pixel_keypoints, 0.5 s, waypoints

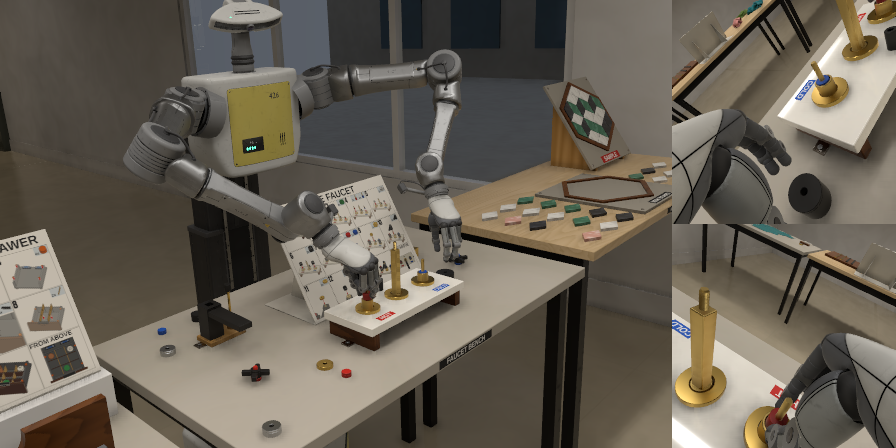R 70 153 1536, 21 85 48, 81 13 -57, 7, tips 16 34 134, 17 64 136, 7 49 67, -11 47 60. L 285 74 1813, 5 95 30, -31 -27 91, 61, tips 12 -12 134, 25 -90 135, 7 -90 135, -11 -43 71. Base. Camera 717, -6 -95 -30

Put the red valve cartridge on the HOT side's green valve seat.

R520536501526600500533603502t501511497i502489496m500500500r500500500 L604476500597532502613548498t500500500i500501500m500500500r500500500 B500500500
